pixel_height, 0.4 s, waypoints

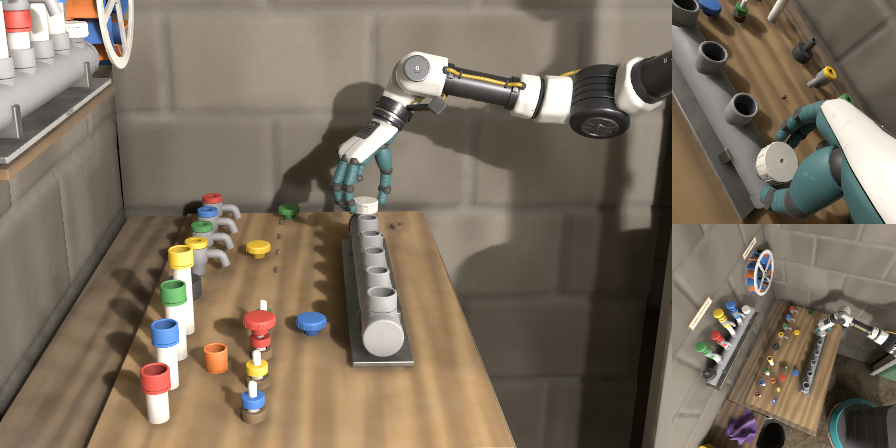R 49 447 1394, 0 100 0, -85 0 -53, 51, tips 15 13 124, 24 79 125, 6 80 125, -10 40 66, -22 39 59. Base. Camera 552, 0 33 94, 100 0 0

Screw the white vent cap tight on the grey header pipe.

R364200105500452500499t500500500i500500500m500499500r500501500l501500500 B500501500
